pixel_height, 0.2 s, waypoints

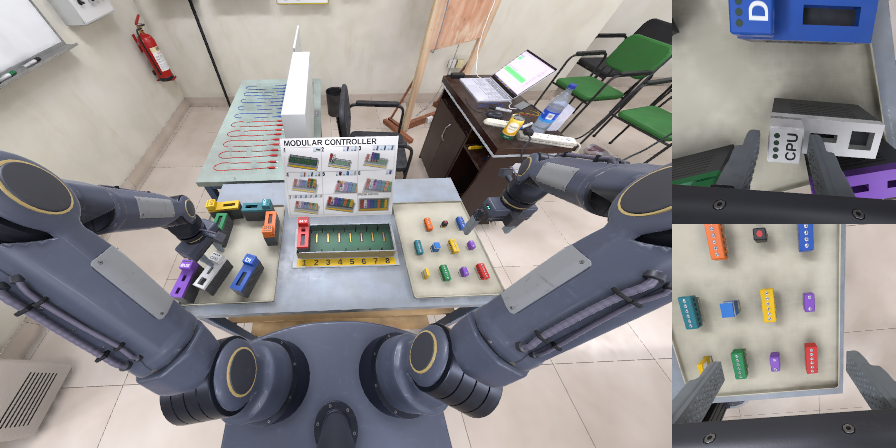R 448 550 373, 0 100 0, 100 0 4, 110. L -380 630 327, -1 100 0, -35 0 -94, 42. Base. Head -2 54. Camera 730, 0 81 58, 100 0 0

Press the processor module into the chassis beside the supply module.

R486229180500500500500 L215257088500500500460
